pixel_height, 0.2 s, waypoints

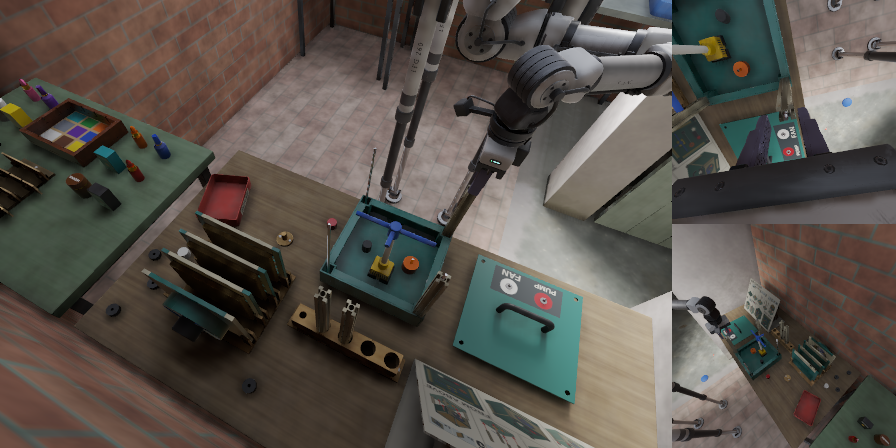R 295 490 424, 0 100 0, 45 0 89, 34. Base. Camera 748, 3 84 54, 100 -3 0

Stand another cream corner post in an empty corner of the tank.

R471185268500499499503 B499499500
